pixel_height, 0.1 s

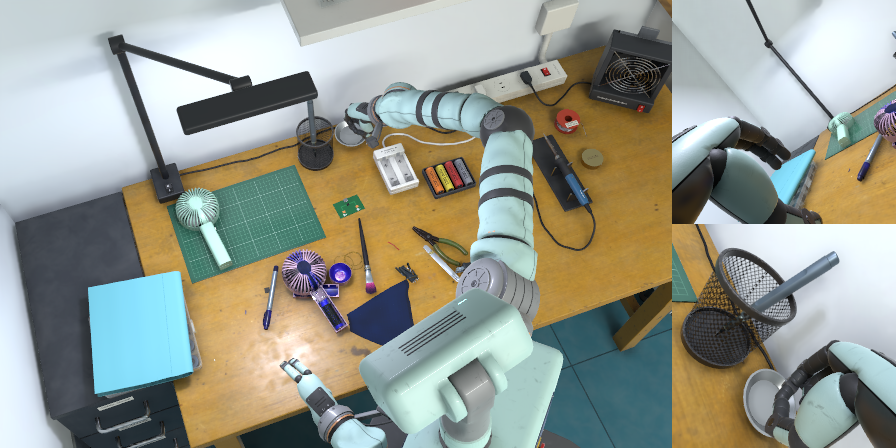R 52 1405 999, 0 100 -1, -71 1 70, 0, tips 15 35 89, 16 43 92, 5 37 53. L -58 1322 410, -32 81 49, 60 58 -55, 53, tips 13 -6 105, 17 -72 105, 3 -72 105. Camera 1460, 0 88 48, 100 0 0

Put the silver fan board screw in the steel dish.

R354131048501500500500t501505497i501494496m500500500 L301378138500500500499t500500500i500500500m500500500
